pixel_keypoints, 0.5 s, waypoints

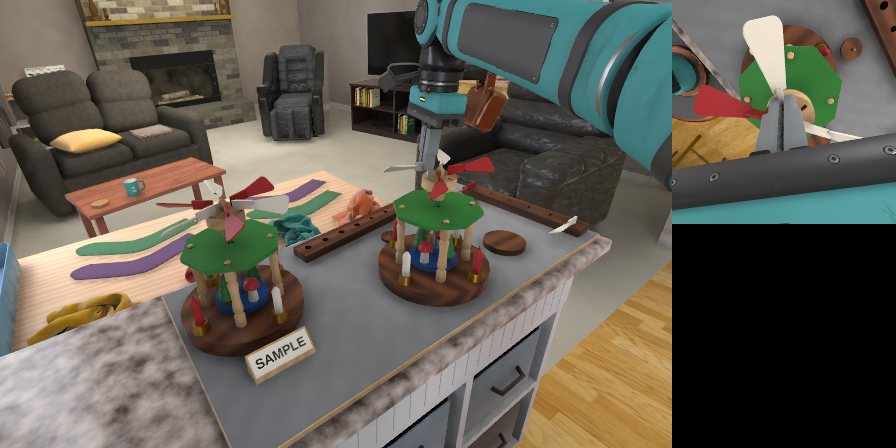R 160 -110 669, -4 89 46, -25 -46 86, 3. Camera 1350, -5 -88 -48

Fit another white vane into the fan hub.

R593314506589420512585415505
